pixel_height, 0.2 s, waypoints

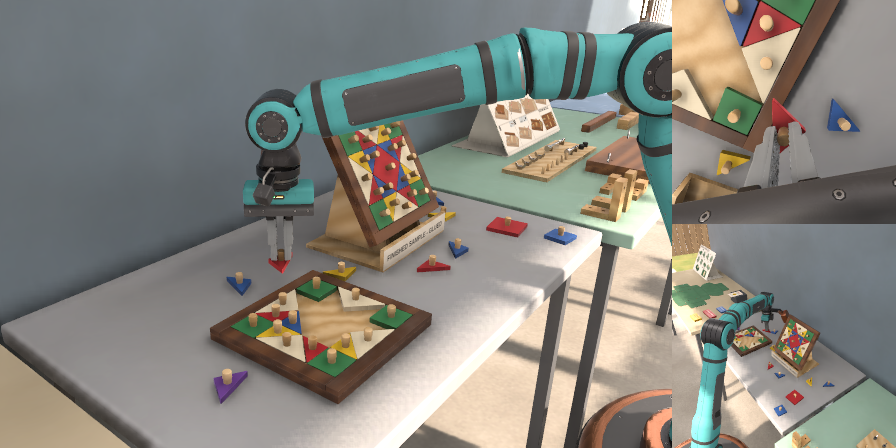R -89 441 926, 0 100 0, -100 0 -5, 12. Base. Camera 526, 0 39 92, 100 -1 0

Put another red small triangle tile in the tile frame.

R311262078499478500488 B500500500
